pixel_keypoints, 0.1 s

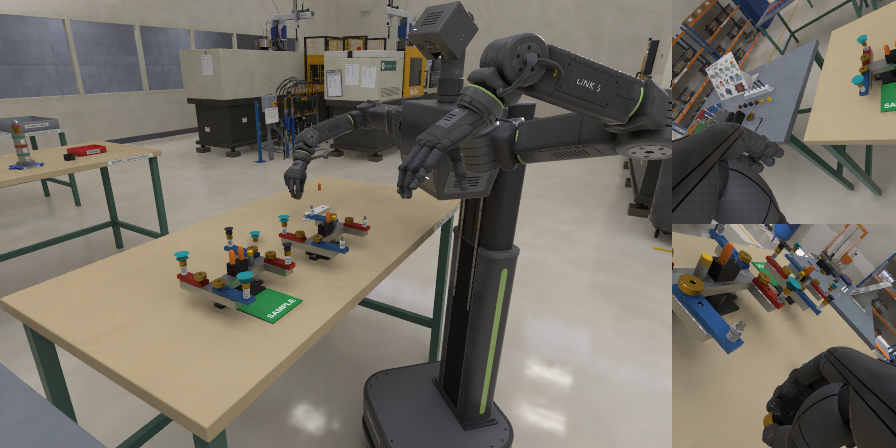R -127 -98 1415, -1 94 33, -38 30 -87, 8, tips 12 28 104, 20 48 105, 4 49 105, -9 35 47, -18 35 43. L 147 -56 625, 0 93 36, 97 -9 22, 81, tips 13 10 103, 18 -89 104, 3 -89 105, -11 -90 102, -24 -88 86. Base. Camera 521, 0 -93 -36

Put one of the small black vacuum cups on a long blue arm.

R469403453471456450469458455t502513495i498492497m500495498r500500500l500500500 L603320500 B500500500
